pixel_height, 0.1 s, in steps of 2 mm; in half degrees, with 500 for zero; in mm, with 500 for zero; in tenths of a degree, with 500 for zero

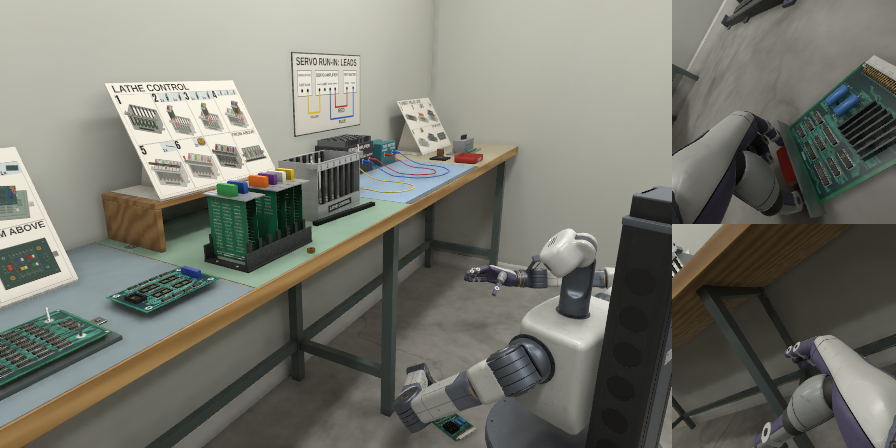R 505 714 1576, -78 23 -58, -62 -32 72, 96, tips 15 -12 123, 21 106 124, 4 106 125, -13 107 122, -28 104 102. L 350 1194 1526, -9 99 14, -81 0 -58, 42, tips 15 -8 124, 15 -86 126, 6 -43 74, -10 -40 66, -21 -39 60. Base. Camera 1216, 0 29 96, 100 1 0

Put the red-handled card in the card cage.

R480282251t500500500 L433406011499500500487t500488500i500510500m500500500r500500500l500500500 B500500500
